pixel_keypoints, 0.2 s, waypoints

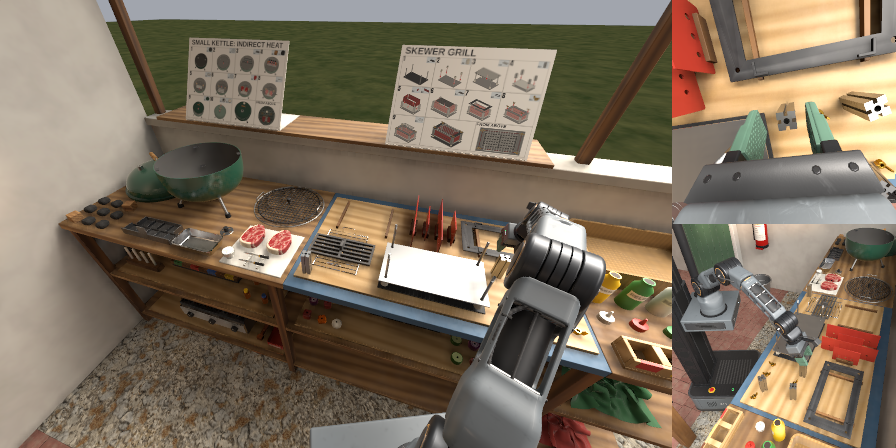R 543 72 826, 14 43 89, 95 18 -24, 50. Base. Camera 718, 0 -77 -63

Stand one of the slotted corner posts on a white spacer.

R691512509659532507684539507 B500500500
